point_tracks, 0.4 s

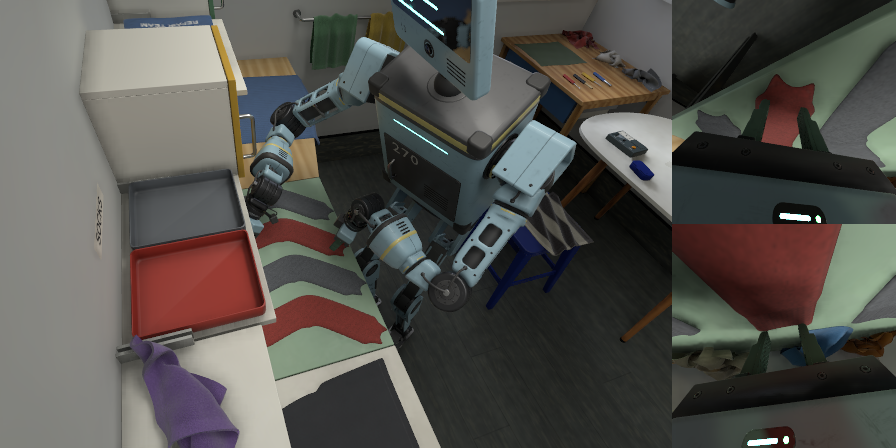R -327 61 1217, -60 76 25, 61 64 -48, 40. L 2 55 1267, -41 49 77, -38 68 -63, 40. Base. Camera 1012, 10 -65 -75
0: (249.0, 212.8, 1.188)
1: (222.5, 236.7, 1.231)
2: (231.9, 249.7, 1.203)
10: (352.6, 221.9, 1.175)
11: (332.0, 247.3, 1.248)
12: (339.2, 233.9, 1.286)
base: (0.000, 0.000, 0.000)

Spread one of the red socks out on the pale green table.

0: (248.9, 214.0, 1.192)
1: (222.5, 237.7, 1.236)
2: (231.9, 250.7, 1.207)
10: (352.4, 223.3, 1.180)
11: (331.9, 248.6, 1.253)
12: (339.1, 235.2, 1.291)
